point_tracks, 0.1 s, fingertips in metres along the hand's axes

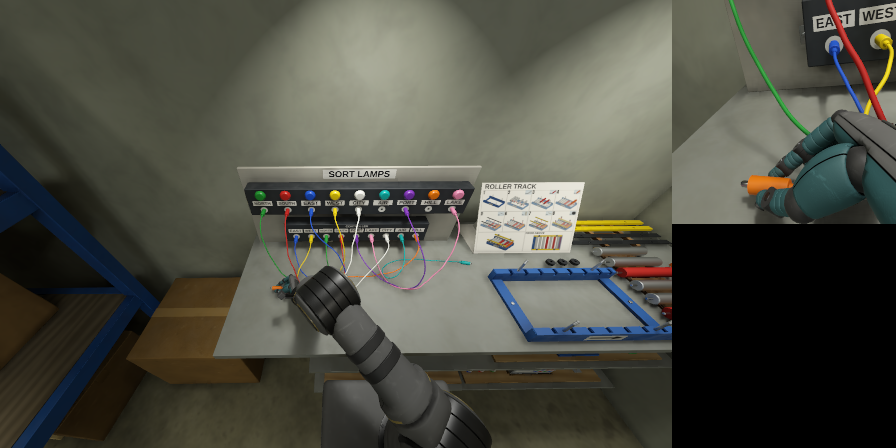R -211 232 820, -80 36 47, 14 -66 74, 4, tips 13 26 105, 13 48 106, 5 38 53. Base. Head 0 42. Camera 741, 0 -75 -66
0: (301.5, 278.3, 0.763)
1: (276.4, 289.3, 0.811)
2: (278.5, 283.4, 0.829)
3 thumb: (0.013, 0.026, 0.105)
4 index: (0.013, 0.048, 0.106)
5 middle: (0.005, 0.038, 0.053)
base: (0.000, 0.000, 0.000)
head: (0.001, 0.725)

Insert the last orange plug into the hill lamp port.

0: (303.6, 290.3, 0.724)
1: (276.6, 303.6, 0.764)
2: (277.8, 298.2, 0.779)
3 thumb: (0.014, 0.043, 0.100)
4 index: (0.016, 0.031, 0.100)
